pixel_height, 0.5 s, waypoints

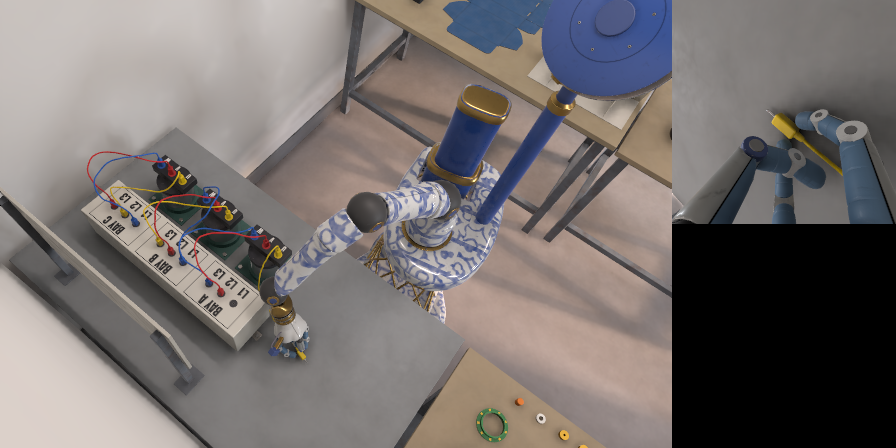R 22 1468 387, 31 87 -39, -54 49 69, 33, tips 0 29 102, 20 11 146, -19 11 146. Base. Camera 1488, 7 87 48, 100 -8 0

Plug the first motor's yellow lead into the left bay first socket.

R300351019500500500485t500500500i485492492m511494497 B500500500
